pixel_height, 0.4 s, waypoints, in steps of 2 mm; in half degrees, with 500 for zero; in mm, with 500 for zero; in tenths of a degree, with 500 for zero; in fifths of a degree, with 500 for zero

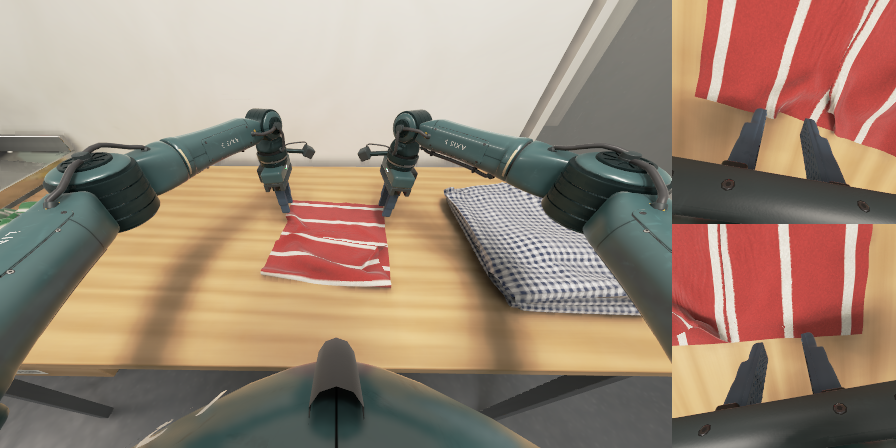R 130 387 480, -13 99 -2, -6 2 100, 35. L -134 393 502, 10 99 -5, -1 -5 -100, 35. Base. Head 0 43. Camera 1281, 0 68 73, 100 0 0

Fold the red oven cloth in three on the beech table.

R383204447503509497500 L287200445504499501500
